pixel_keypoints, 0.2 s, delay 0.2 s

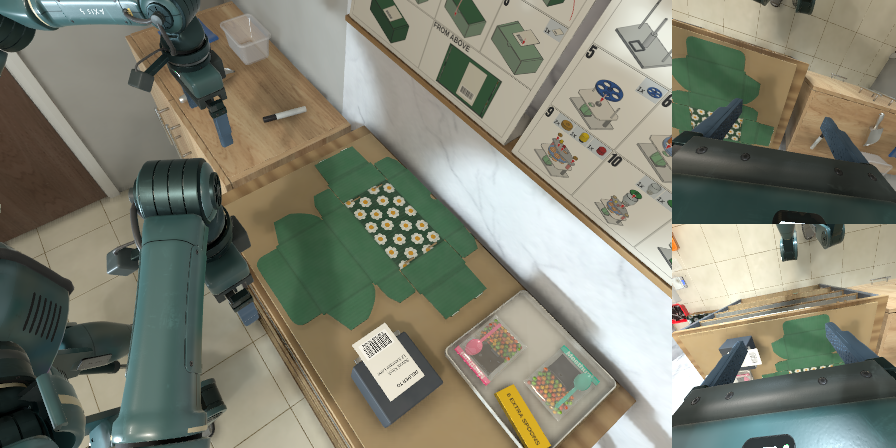R -150 81 547, -2 53 85, -61 -68 41, 110. L -226 -187 710, -2 53 85, -61 -68 41, 110. Base. Camera 815, 2 -53 -85

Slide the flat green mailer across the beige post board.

R369522500 L354255500 B535557454
